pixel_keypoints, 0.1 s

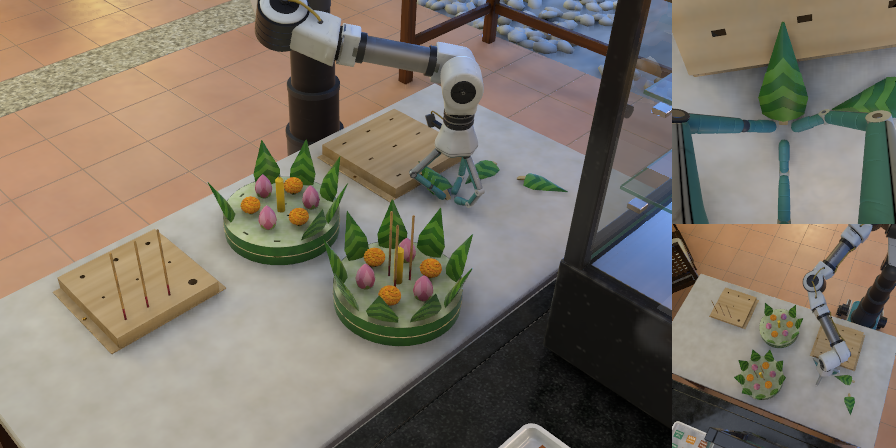R 241 -38 1768, 1 78 62, 100 -6 5, 23, tips 0 -18 167, 15 9 167, -15 9 167. Base. Camera 1056, -1 -78 -62

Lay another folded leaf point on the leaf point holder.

R616404503603475503620473503t500500500i500500500m500500500 B500500500
